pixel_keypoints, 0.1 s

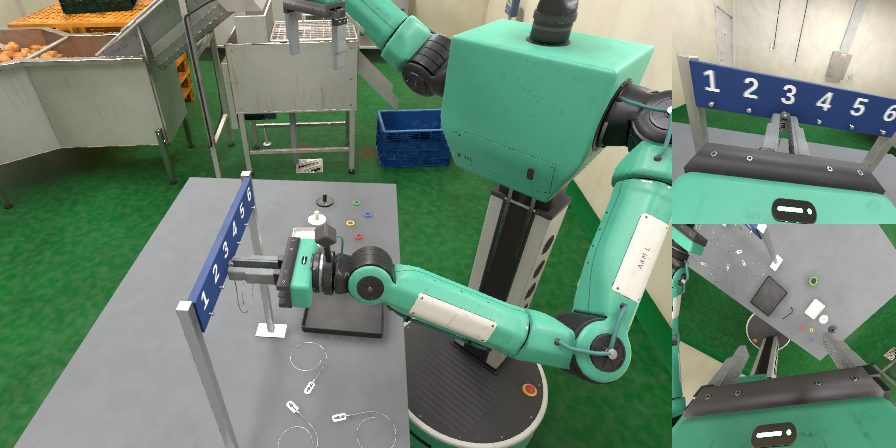R -38 -312 794, 2 79 62, -69 -44 58, 110. L -154 70 681, -100 -4 7, 8 -62 78, 13. Camera 864, -1 -79 -62

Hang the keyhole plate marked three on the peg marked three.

R475141500503258500456236500 L477570500407546515397585484
